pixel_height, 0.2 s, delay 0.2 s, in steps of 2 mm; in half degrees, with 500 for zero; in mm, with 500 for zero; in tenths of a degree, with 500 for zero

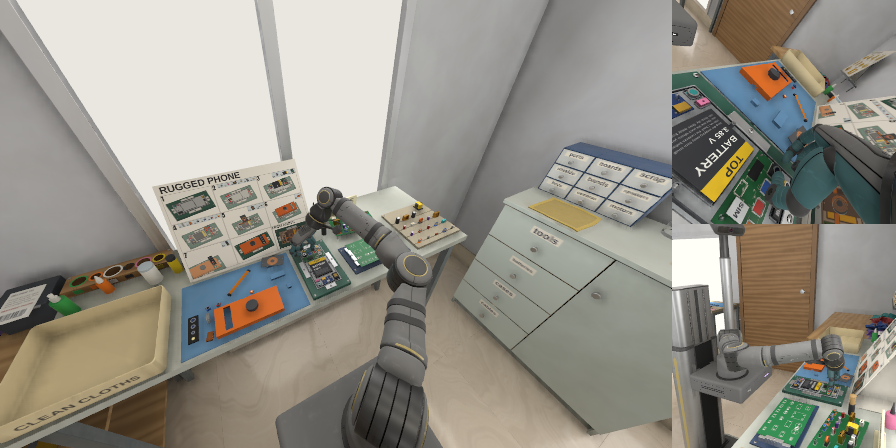R -110 557 523, 0 100 0, -91 0 -41, 7, tips 15 25 90, 15 53 92, 6 36 62. Base. Camera 1430, 0 63 78, 100 0 0

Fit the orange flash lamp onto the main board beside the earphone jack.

R288261441500505499501t500501500i500500500m500500500 B500500500
